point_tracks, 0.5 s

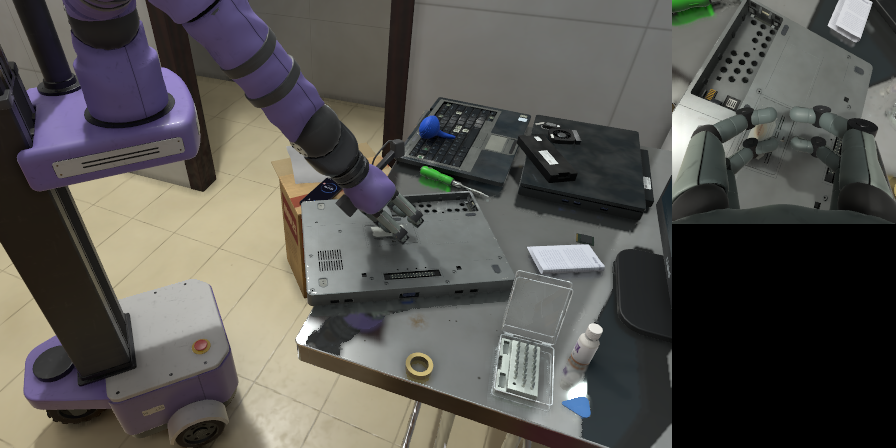R 115 5 849, 58 55 60, 46 38 -80, 12, tips 18 -14 131, 18 14 131, -18 15 130, -18 -14 130. Camera 1311, -1 -77 -64
0: (363.6, 184.2, 0.777)
1: (396.5, 222.2, 0.861)
2: (407.1, 229.4, 0.836)
3: (0.018, -0.014, 0.131)
4: (0.018, 0.014, 0.131)
5: (-0.018, 0.015, 0.130)
6: (-0.018, -0.014, 0.130)

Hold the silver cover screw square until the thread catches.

0: (382.8, 172.5, 0.773)
1: (386.1, 224.9, 0.860)
2: (404.0, 224.5, 0.851)
5: (-0.018, 0.014, 0.130)
